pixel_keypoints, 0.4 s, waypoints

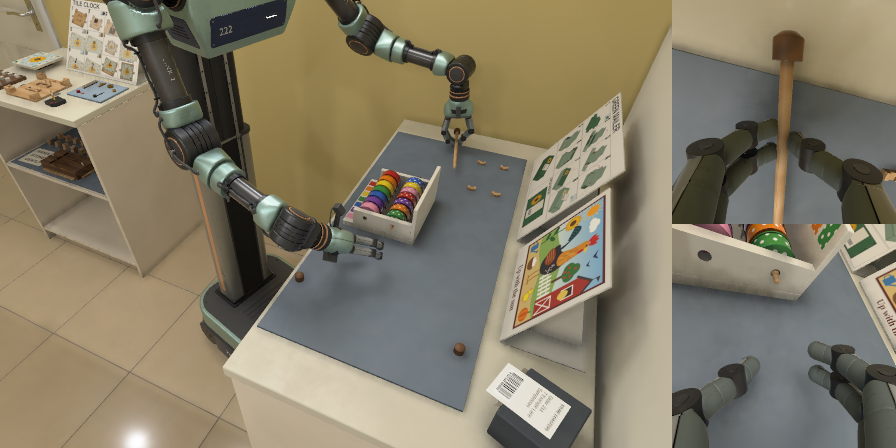R 75 64 1035, 70 24 67, 70 -3 -72, 41, tips 0 -29 145, 12 28 147, -12 29 147. L 394 -272 1434, 12 76 63, 96 6 -26, 3, tips 0 9 145, 12 -11 146, -12 -11 146. Base. Camera 782, 0 -76 -66

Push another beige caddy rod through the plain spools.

R494513498519530501540530496t500500500i500500500m500500500 L620318495620370495615370494t500477487i500520490m500521490 B500500500
